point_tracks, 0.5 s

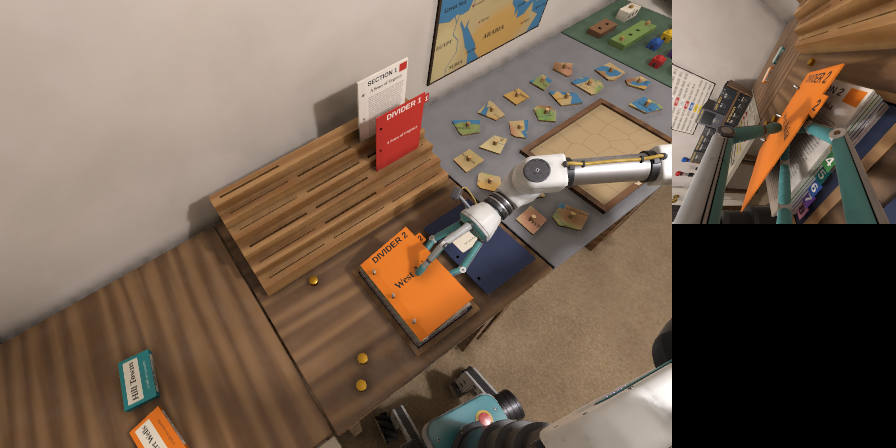R 188 106 824, -75 66 7, 36 31 88, 8, tips 0 -11 199, 8 7 199, -8 6 199. Base. Camera 1607, -9 -54 -84
0: (461.9, 235.3, 0.815)
1: (419.0, 269.9, 0.812)
2: (421.0, 272.4, 0.836)
3: (0.000, -0.011, 0.199)
4: (0.008, 0.007, 0.199)
5: (-0.008, 0.006, 0.199)
base: (0.000, 0.000, 0.000)

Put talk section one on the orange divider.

0: (462.9, 234.5, 0.815)
1: (419.7, 269.0, 0.809)
2: (422.5, 272.2, 0.842)
3: (0.000, -0.016, 0.199)
4: (0.013, 0.007, 0.199)
5: (-0.014, 0.008, 0.199)
